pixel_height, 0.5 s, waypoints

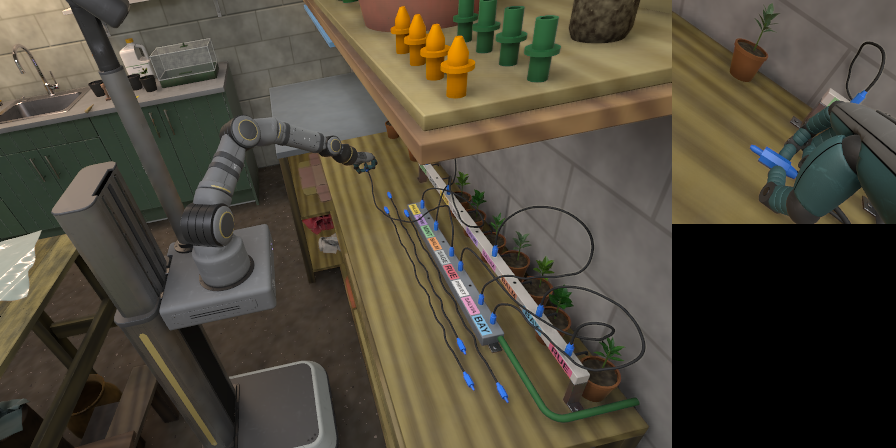R 16 740 1275, 8 95 31, 97 -15 19, 2, tips 15 28 90, 15 48 91, 5 37 55. Base. Camera 814, -8 60 80, 99 13 0

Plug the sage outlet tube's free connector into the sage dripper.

R378156145464478474498t502513493i503487492m500501498 B500500500
